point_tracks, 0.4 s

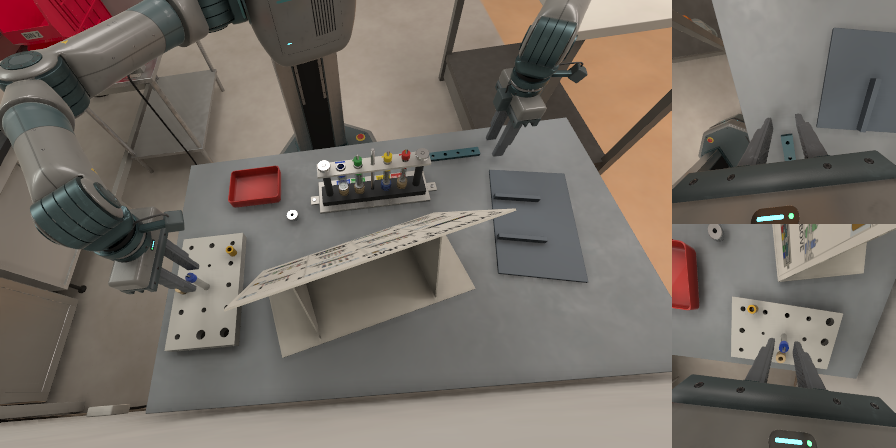R -292 104 612, 11 46 88, 7 88 -46, 34. L 400 -203 774, 10 46 88, 7 88 -46, 42. Camera 659, -10 -46 -88
0: (149.8, 253.2, 0.506)
1: (190.2, 262.6, 0.625)
2: (186.1, 289.0, 0.600)
10: (514.1, 104.1, 0.668)
11: (498.4, 151.9, 0.759)
12: (490.7, 132.9, 0.788)

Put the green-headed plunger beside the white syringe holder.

0: (142.1, 230.1, 0.462)
1: (187.2, 245.0, 0.581)
2: (182.6, 272.7, 0.556)
10: (514.2, 104.1, 0.668)
11: (498.5, 151.9, 0.759)
12: (490.7, 132.9, 0.788)
